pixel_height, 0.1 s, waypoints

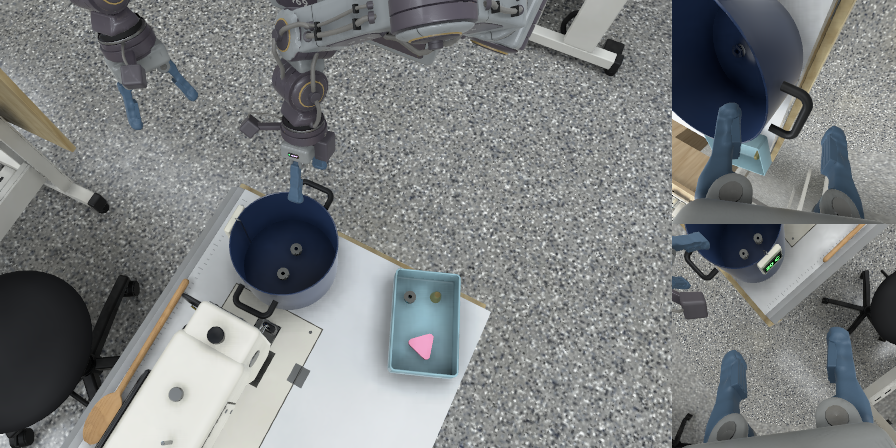R -251 647 423, 19 92 -35, -82 -5 -58, 72. L -50 782 372, 2 93 -38, 41 34 85, 72. Camera 918, -1 94 35, 100 1 0

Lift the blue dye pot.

R161105271 L308204078500499501500
